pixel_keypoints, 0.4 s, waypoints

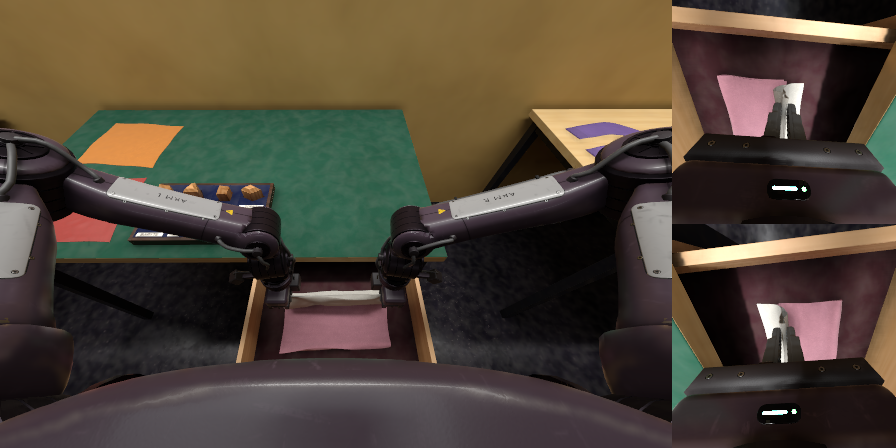R 128 190 636, 0 58 82, 0 82 -58, 8. L -129 192 635, 0 58 82, 0 -82 58, 8. Base. Head 0 54. Camera 1389, 0 -58 -82

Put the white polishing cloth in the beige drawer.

R555619498546634495547645502 L442620499452634496450646503 E499500
